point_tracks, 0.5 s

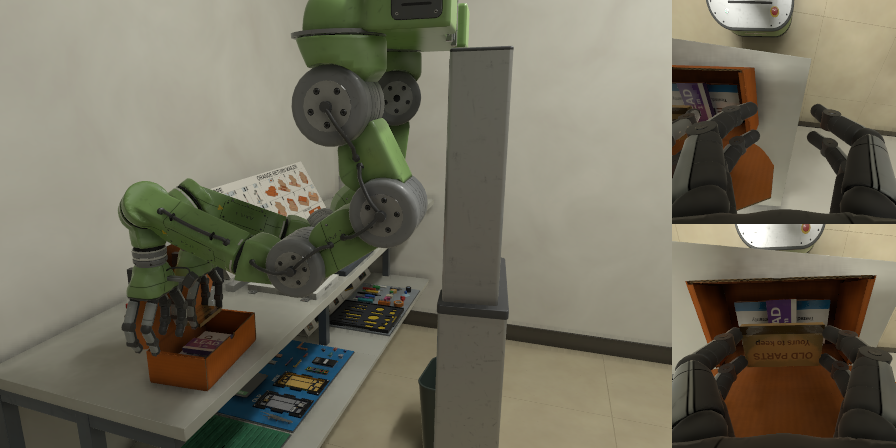R -303 195 1172, 2 97 25, -29 24 -93, 88, tips 19 -53 147, 18 51 147, -18 50 147, -18 -53 146. L -333 214 994, 2 97 25, -28 25 -93, 59, tips 18 37 146, 18 -38 147, -18 -37 147, -18 37 146. Base. Camera 596, -2 -97 -25
0: (193.8, 259.4, 1.142)
1: (210.6, 301.6, 1.222)
2: (185.0, 321.0, 1.121)
3: (0.019, -0.053, 0.147)
4: (0.018, 0.051, 0.147)
5: (-0.018, 0.050, 0.147)
6: (-0.018, -0.053, 0.146)
10: (151.3, 276.7, 0.964)
11: (145.1, 346.5, 0.958)
12: (170.0, 327.8, 1.031)
13: (0.018, 0.037, 0.146)
14: (0.018, -0.038, 0.147)
15: (-0.018, -0.037, 0.147)
16: (-0.018, 0.037, 0.146)
base: (0.000, 0.000, 0.000)

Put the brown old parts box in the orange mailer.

0: (196.6, 286.8, 1.159)
1: (211.5, 328.0, 1.232)
2: (190.0, 346.4, 1.146)
3: (0.019, -0.044, 0.148)
4: (0.018, 0.033, 0.146)
5: (-0.018, 0.032, 0.146)
6: (-0.018, -0.032, 0.146)
10: (151.4, 276.7, 0.965)
11: (145.2, 346.5, 0.958)
12: (170.0, 327.9, 1.031)
13: (0.018, 0.038, 0.146)
15: (-0.018, -0.038, 0.147)
16: (-0.018, 0.038, 0.147)
